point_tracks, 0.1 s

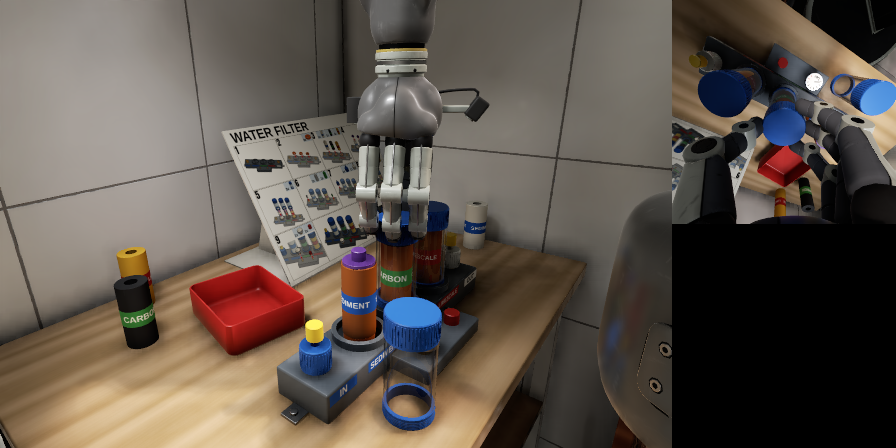R 80 -11 560, 2 94 34, -24 33 -91, 50, tips 0 -38 175, 30 23 178, 0 36 178, -30 18 177. Camera 1081, -3 -94 -34
0: (398.3, 122.2, 0.519)
1: (398.4, 206.8, 0.592)
2: (392.5, 223.7, 0.528)
3: (0.000, -0.038, 0.175)
4: (0.030, 0.023, 0.178)
5: (0.000, 0.036, 0.178)
6: (-0.030, 0.018, 0.177)

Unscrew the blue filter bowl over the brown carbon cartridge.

0: (398.9, 121.7, 0.517)
1: (394.8, 207.8, 0.585)
2: (398.9, 221.8, 0.531)
3: (0.000, -0.035, 0.175)
4: (0.030, 0.021, 0.178)
5: (0.000, 0.034, 0.178)
6: (-0.030, 0.017, 0.177)
